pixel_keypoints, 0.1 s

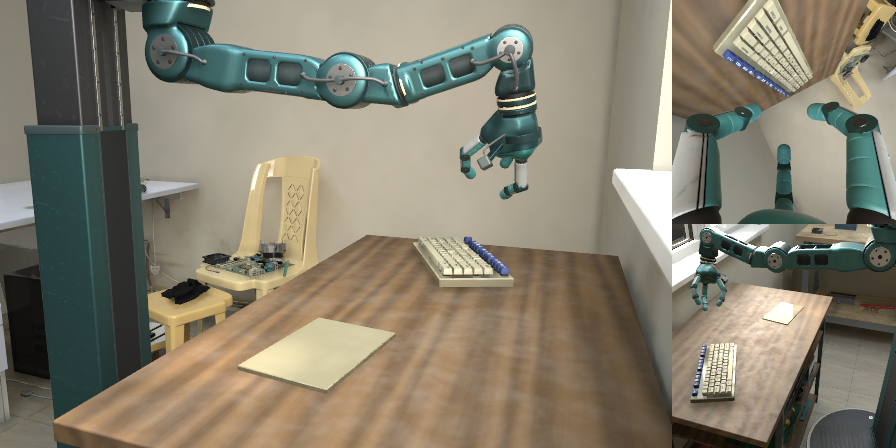R 285 -88 1039, -3 54 84, -36 -79 50, 63, tips 0 -40 153, 34 20 152, -34 20 153. Base. Camera 319, 0 -98 -19

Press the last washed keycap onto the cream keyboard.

done
